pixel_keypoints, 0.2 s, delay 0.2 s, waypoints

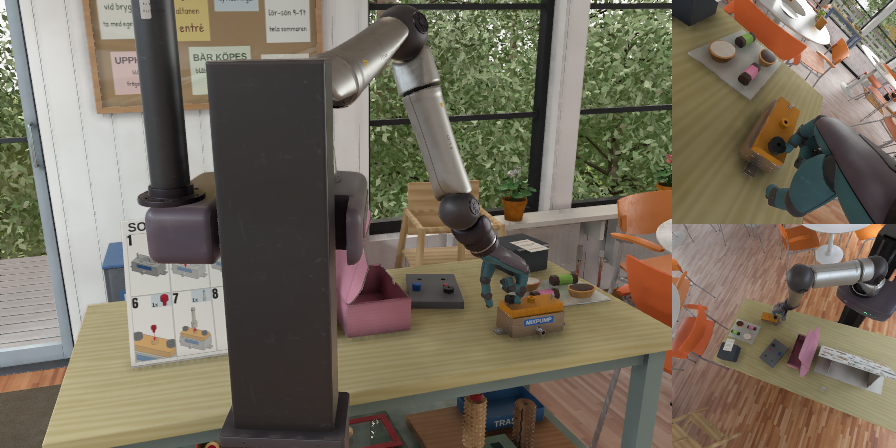R 345 157 1230, 2 96 28, 97 -10 24, 28, tips 15 19 124, 13 82 125, 6 44 74, -10 40 66, -21 39 60. Base. Camera 589, -2 -96 -28

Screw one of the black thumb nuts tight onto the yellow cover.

R657526515645608515663605514t500500500i503487500m500500500r500499500l500500500 B500500500
